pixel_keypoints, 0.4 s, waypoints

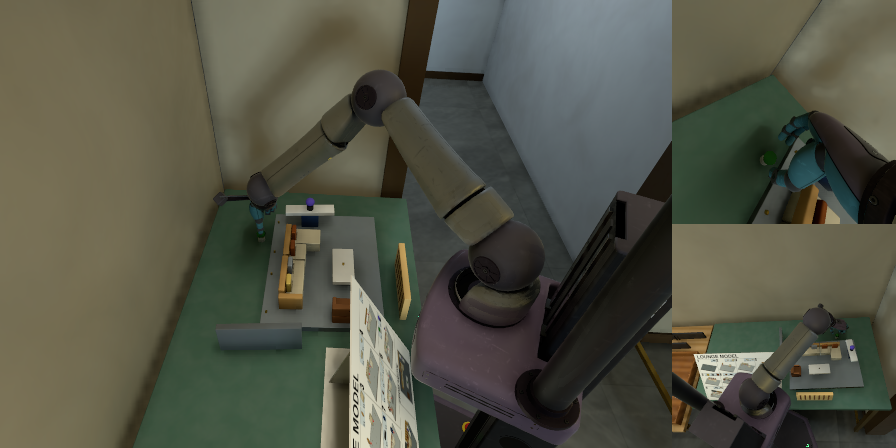R -214 -3 1196, -4 73 68, -22 -67 71, 44, tips 15 17 124, 24 76 125, 6 76 125, -10 40 66, -21 39 59. Base. Camera 889, 4 -73 -68

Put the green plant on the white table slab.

R421447502425510499423484504t500500500i500500500m500500500r500500500l500500500 B500499500
